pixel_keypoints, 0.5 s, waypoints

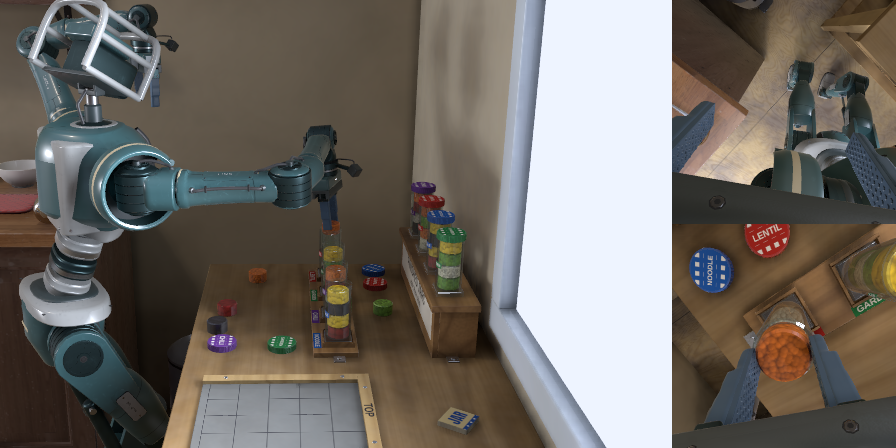R -13 -5 1983, 10 95 28, -29 30 -91, 42. L -493 -327 2111, -2 95 31, 52 27 -81, 110. Base. Camera 761, 2 -95 -31

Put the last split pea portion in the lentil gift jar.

R488424500498488503489501496
